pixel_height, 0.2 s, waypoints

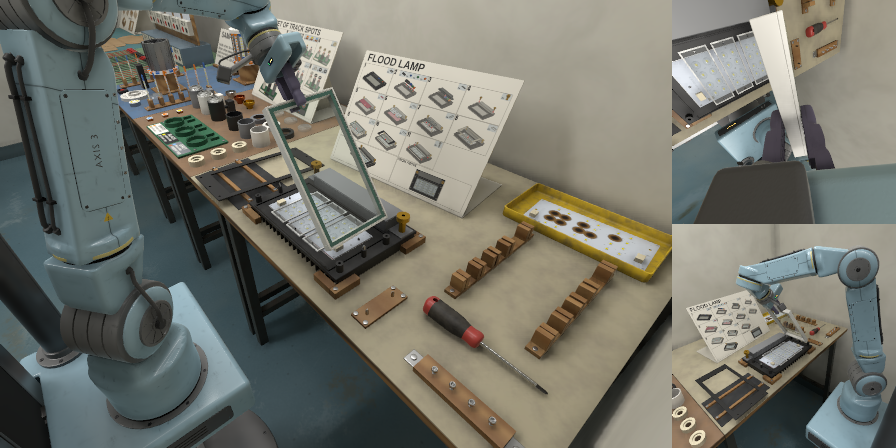R -81 227 647, 40 77 -49, 50 -63 -60, 17. Base. Camera 499, -2 61 79, 100 3 0

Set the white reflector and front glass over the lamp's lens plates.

R294107264499503498483 B500500500
